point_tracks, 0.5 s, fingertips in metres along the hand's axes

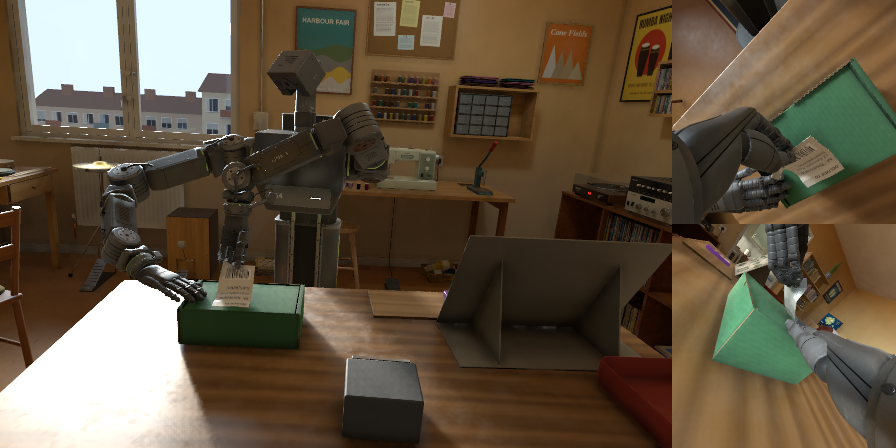R -350 193 1018, 32 95 5, 83 -25 -49, 25, tips 47 87 62, 23 121 81, 4 129 85, -15 122 82, -34 104 71. L -220 94 1022, 1 81 -58, 15 -58 -80, 0, tips 13 -34 104, 18 -42 105, 3 -45 105, -11 -39 102, -23 -40 91. Base. Camera 494, 6 -97 -25
0: (159.9, 258.6, 1.012)
1: (171.3, 310.9, 1.029)
2: (184.6, 307.7, 1.007)
3 thumb: (0.047, 0.087, 0.062)
4 index: (0.023, 0.121, 0.081)
5 middle: (0.004, 0.129, 0.085)
6 ring: (-0.015, 0.122, 0.082)
7 little: (-0.034, 0.104, 0.071)
10: (242.6, 221.7, 1.092)
11: (236.7, 262.8, 1.014)
12: (236.9, 267.3, 1.030)
13 thumb: (0.013, -0.034, 0.104)
14 index: (0.018, -0.042, 0.105)
15 middle: (0.003, -0.045, 0.105)
16 ring: (-0.011, -0.039, 0.102)
17 little: (-0.023, -0.040, 0.091)
base: (0.000, 0.000, 0.000)

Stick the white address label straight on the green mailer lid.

0: (159.9, 258.8, 1.012)
1: (171.3, 311.2, 1.029)
2: (184.5, 308.1, 1.007)
3 thumb: (0.047, 0.088, 0.063)
4 index: (0.023, 0.120, 0.081)
5 middle: (0.004, 0.127, 0.087)
6 ring: (-0.015, 0.121, 0.083)
10: (243.7, 234.9, 1.120)
11: (237.6, 272.8, 1.033)
12: (237.8, 277.8, 1.048)
13 thumb: (0.015, -0.044, 0.101)
14 index: (0.017, -0.038, 0.103)
15 middle: (0.003, -0.043, 0.104)
